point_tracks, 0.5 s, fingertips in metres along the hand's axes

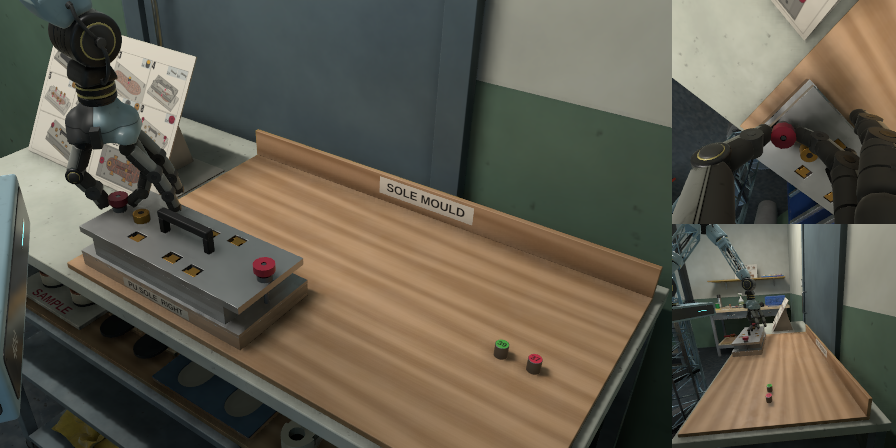R -369 -48 1193, 1 84 55, 100 -6 7, 27, tips 0 -27 175, 30 95 177, 0 23 177, -30 96 176. Base. Camera 729, 0 -84 -55
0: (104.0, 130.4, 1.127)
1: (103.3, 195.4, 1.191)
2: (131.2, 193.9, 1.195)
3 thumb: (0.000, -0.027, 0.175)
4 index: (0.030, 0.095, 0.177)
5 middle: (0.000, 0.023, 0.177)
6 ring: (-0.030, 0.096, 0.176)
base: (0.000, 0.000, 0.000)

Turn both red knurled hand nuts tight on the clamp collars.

0: (104.0, 129.9, 1.127)
1: (108.6, 193.5, 1.195)
2: (125.9, 194.9, 1.191)
3 thumb: (0.000, -0.004, 0.166)
5 middle: (0.000, -0.012, 0.161)
